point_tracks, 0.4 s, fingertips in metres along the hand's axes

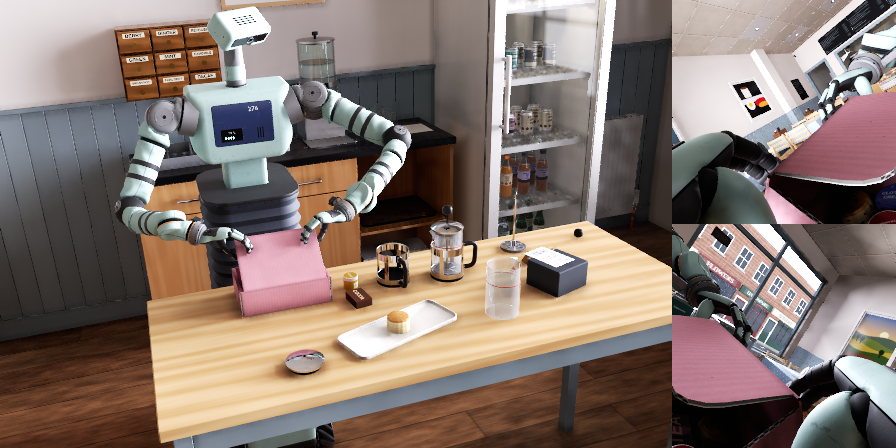R -256 76 1837, 66 67 34, 71 -40 -58, 46, tips 12 10 105, 18 70 105, 3 68 105. L -72 47 1880, -52 85 6, 46 22 86, 49, tips 13 -8 105, 18 -70 105, 4 -70 105. Base. Camera 897, -6 -92 -38
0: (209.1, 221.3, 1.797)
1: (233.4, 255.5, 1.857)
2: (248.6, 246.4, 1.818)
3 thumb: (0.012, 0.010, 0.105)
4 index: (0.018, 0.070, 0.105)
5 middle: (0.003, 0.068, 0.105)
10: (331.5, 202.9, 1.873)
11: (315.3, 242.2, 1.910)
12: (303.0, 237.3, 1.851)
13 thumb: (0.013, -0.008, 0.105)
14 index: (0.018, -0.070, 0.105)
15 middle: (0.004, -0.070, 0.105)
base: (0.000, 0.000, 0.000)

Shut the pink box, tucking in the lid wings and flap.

0: (207.6, 226.8, 1.808)
1: (235.3, 258.4, 1.863)
2: (246.3, 250.6, 1.836)
3 thumb: (0.014, 0.015, 0.105)
4 index: (0.018, 0.064, 0.105)
5 middle: (0.003, 0.066, 0.105)
10: (333.0, 207.8, 1.888)
11: (313.9, 245.7, 1.914)
12: (304.5, 241.0, 1.872)
13 thumb: (0.013, -0.014, 0.104)
14 index: (0.018, -0.065, 0.105)
15 middle: (0.004, -0.067, 0.104)
